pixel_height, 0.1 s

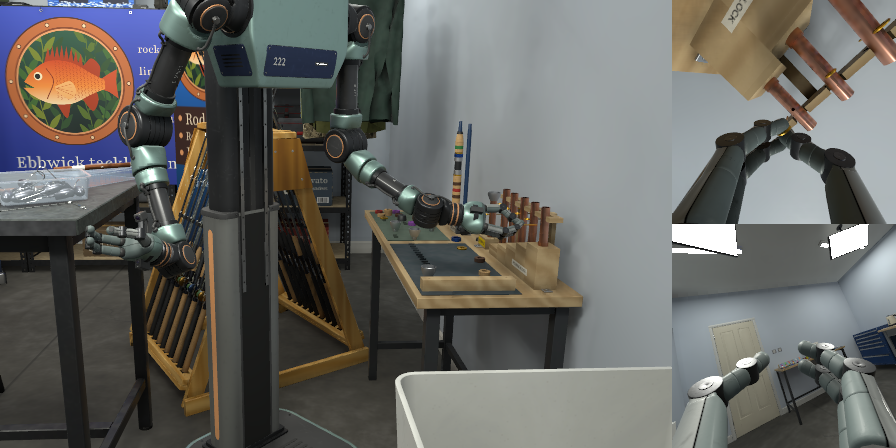R -439 270 1070, -35 -45 -82, -93 27 24, 31, tips 0 -25 145, 12 23 147, -12 23 147. L 472 324 1459, 99 13 0, 9 -74 66, 0, tips 0 3 143, 12 -3 145, -12 -4 145. Base. Camera 496, 0 22 97, 100 -1 0

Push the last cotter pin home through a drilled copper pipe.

R102233225500500500501i500500500m500500500 L519222171500495500500t500494497i500505498m500505498
